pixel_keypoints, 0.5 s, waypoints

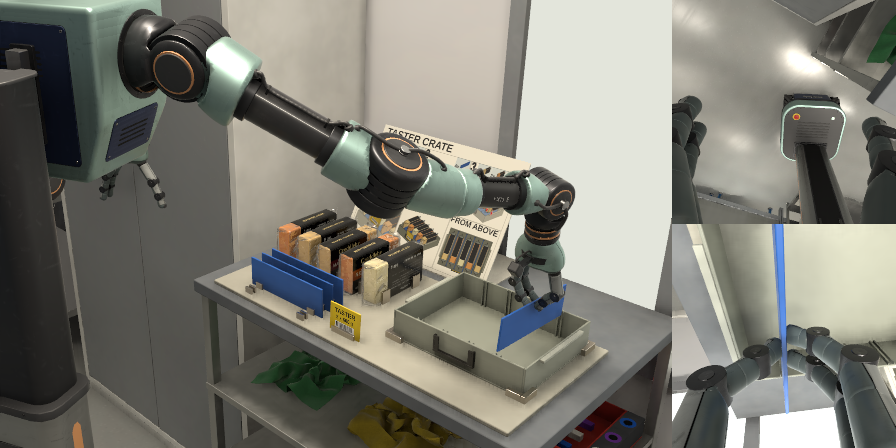R 361 140 1458, 7 81 58, -72 -36 59, 0, tips 0 -8 144, 12 7 146, -12 7 146. L -464 -62 1848, -1 92 39, 93 15 -33, 126, tips 0 75 145, 12 -74 147, -12 -74 147. Base. Camera 843, 1 -92 -40

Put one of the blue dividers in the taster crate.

R701543502703624502691616504t500523487i500481490m500479489 L294384499325466500272452499 B500500500
